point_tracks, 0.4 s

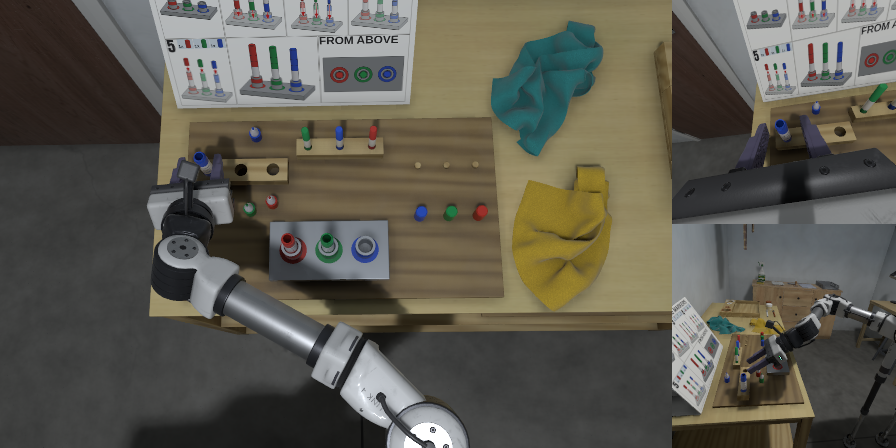R -209 -91 912, -6 -65 76, 100 -9 -1, 44. Base. Camera 1001, -2 -22 -97
0: (189.2, 214.0, 0.822)
1: (178.6, 166.1, 0.913)
2: (219.9, 162.1, 0.912)
base: (0.000, 0.000, 0.000)

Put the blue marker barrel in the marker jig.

0: (185.7, 212.4, 0.831)
1: (174.6, 165.1, 0.921)
2: (215.5, 160.8, 0.921)
